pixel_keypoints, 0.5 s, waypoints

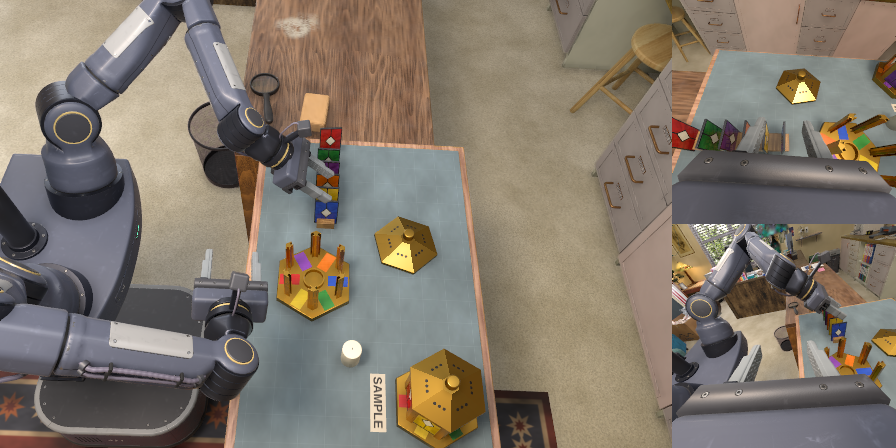R -173 59 931, -12 -61 79, 98 7 20, 65. L -21 -81 1162, 69 43 58, -7 85 -53, 53. Base. Camera 1100, 6 -53 -85

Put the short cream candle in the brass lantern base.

R479675550464631580509651559 L449414516492465523492441509 B500500500
